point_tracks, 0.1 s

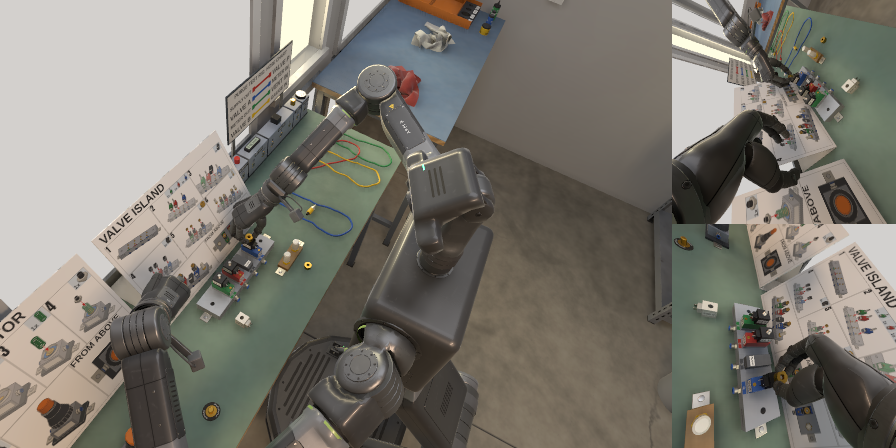R -232 34 1141, -16 57 80, -89 27 -37, 11, tips 14 33 124, 23 58 124, 6 61 124, -10 43 56, -22 42 51. L -355 170 867, -56 32 76, -41 69 -60, 50, tips 15 -15 124, 24 -79 126, 6 -79 125, -10 -40 66, -22 -39 59. Base. Camera 1065, 17 -58 -79
0: (248.3, 208.8, 1.045)
1: (254.0, 234.0, 1.147)
2: (242.8, 237.3, 1.135)
3: (0.014, 0.033, 0.124)
4: (0.023, 0.058, 0.124)
5: (0.006, 0.061, 0.124)
6: (-0.010, 0.043, 0.056)
7: (-0.022, 0.042, 0.051)
10: (177.8, 294.6, 0.776)
11: (149.8, 320.2, 0.846)
12: (172.0, 292.7, 0.888)
13: (0.015, -0.015, 0.124)
14: (0.024, -0.079, 0.126)
15: (0.006, -0.079, 0.125)
16: (-0.010, -0.040, 0.066)
17: (-0.022, -0.039, 0.059)
base: (0.000, 0.000, 0.000)

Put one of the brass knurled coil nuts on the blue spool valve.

0: (247.8, 208.8, 1.044)
1: (251.8, 235.8, 1.142)
2: (244.2, 235.8, 1.139)
3: (0.018, 0.052, 0.118)
4: (0.021, 0.049, 0.121)
5: (0.006, 0.052, 0.120)
7: (-0.021, 0.042, 0.051)
10: (178.2, 294.2, 0.776)
11: (150.1, 319.8, 0.847)
12: (172.3, 292.4, 0.888)
17: (-0.021, -0.039, 0.059)
